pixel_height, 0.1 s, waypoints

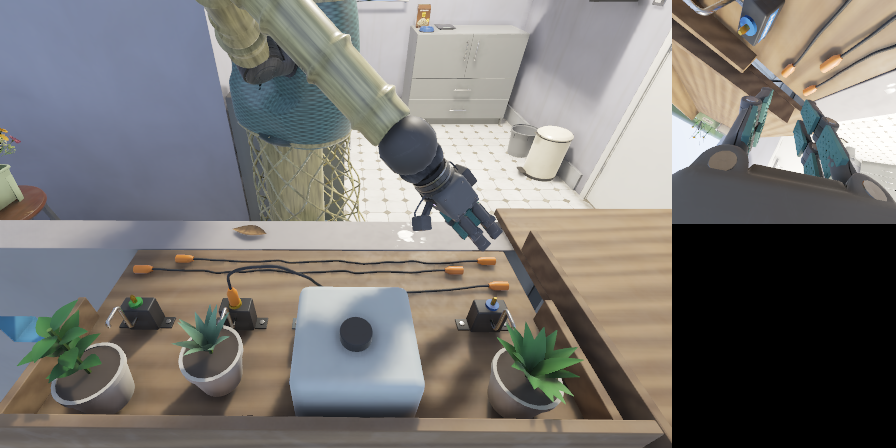R 258 406 473, 66 75 3, -33 25 91, 40. Camera 559, 0 64 77, 100 0 0

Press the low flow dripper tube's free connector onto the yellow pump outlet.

R488234139510511488500
